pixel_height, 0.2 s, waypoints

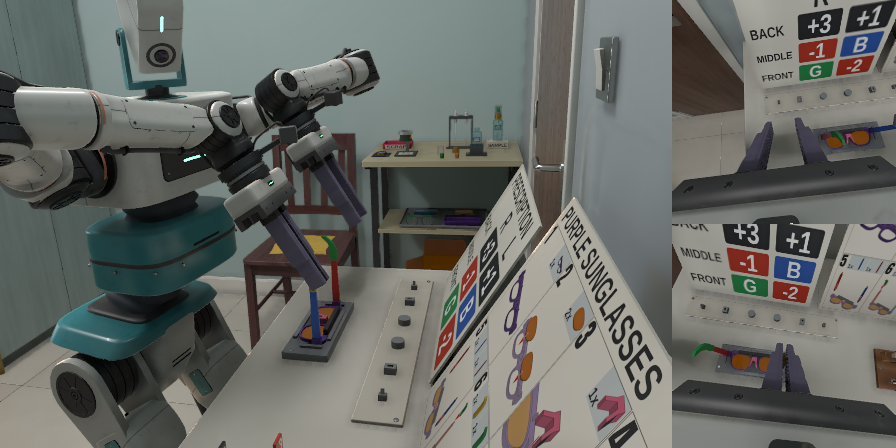R -46 315 761, 50 86 -12, -24 1 -97, 6. L 20 285 977, 49 86 -12, -23 0 -97, 40. Base. Camera 438, -2 29 96, 100 6 0

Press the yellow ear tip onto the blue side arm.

R316278121500500500517 L355214153 B500500500
